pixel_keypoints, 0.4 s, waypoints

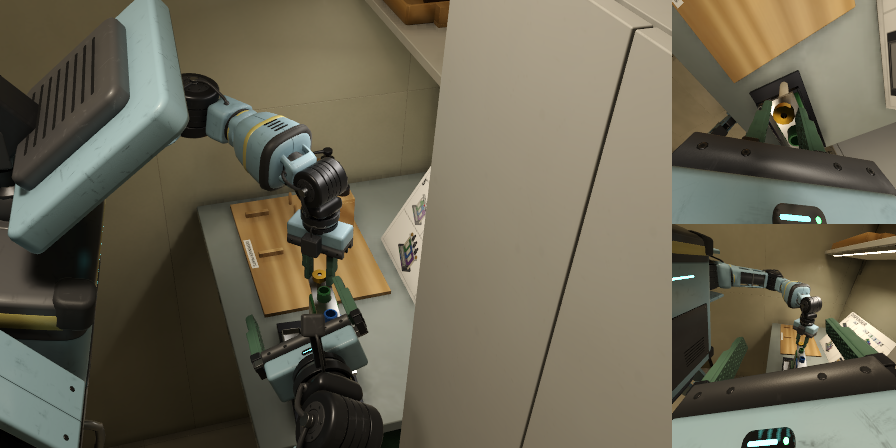R -50 105 969, -26 -53 81, 91 -41 2, 110. L -30 95 1427, -2 80 61, 90 28 -34, 34. Base. Camera 1081, 2 -80 -60

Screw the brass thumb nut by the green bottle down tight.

R482719500414653500506590500 L483498500488572509478576492 B500500500
